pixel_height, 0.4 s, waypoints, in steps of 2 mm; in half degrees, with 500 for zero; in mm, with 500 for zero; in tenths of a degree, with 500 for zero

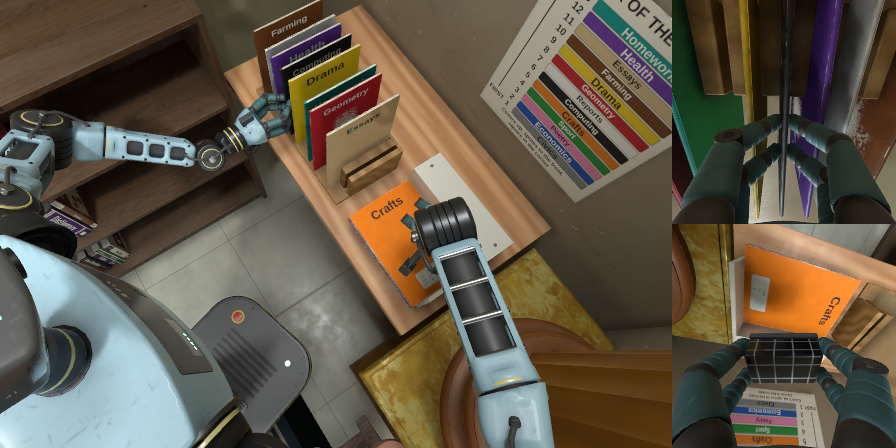R 209 703 214, 23 94 26, -75 0 66, 67, tips 19 -42 132, 19 41 132, -19 41 132, -19 -42 132. L -90 826 563, 79 -1 61, -61 4 79, 1, tips 19 9 130, 19 -8 131, -19 -9 131, -19 8 131. Base. Camera 1724, 3 95 31, 100 -3 0

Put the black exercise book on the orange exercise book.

R435231511500500500485t500519499i498470494m499469494r499531494 L277108452500500500499t500479488i500531479m500532479r500468478 B500500500
